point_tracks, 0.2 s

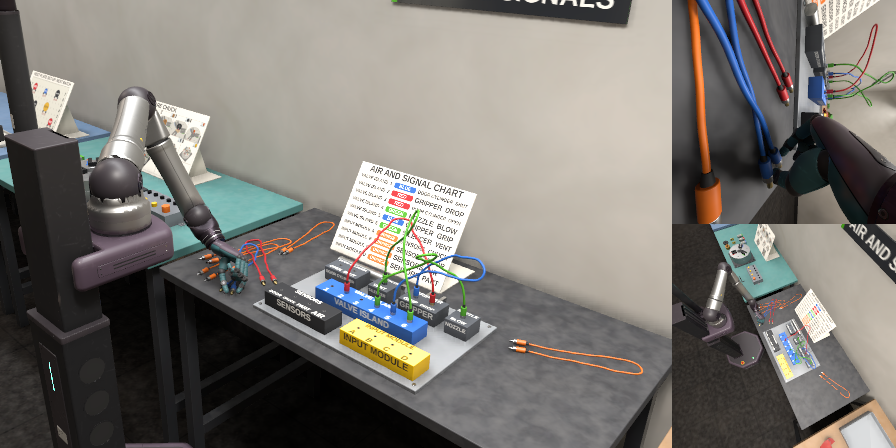R -290 182 1846, -2 95 -31, 100 2 0, 10, tips 15 29 125, 15 64 126, 6 44 74, -10 40 66, -22 39 60. Base. Camera 1726, 2 -92 -40
0: (234.6, 246.6, 1.883)
1: (226.5, 287.7, 1.846)
2: (237.0, 287.9, 1.846)
3: (0.015, 0.029, 0.125)
4: (0.015, 0.064, 0.126)
5: (0.006, 0.044, 0.074)
6: (-0.010, 0.040, 0.066)
7: (-0.022, 0.039, 0.060)
base: (0.000, 0.000, 0.000)

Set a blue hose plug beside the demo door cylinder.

0: (234.7, 247.1, 1.886)
1: (226.6, 288.1, 1.849)
2: (237.2, 288.3, 1.849)
4: (0.015, 0.065, 0.126)
7: (-0.021, 0.039, 0.060)
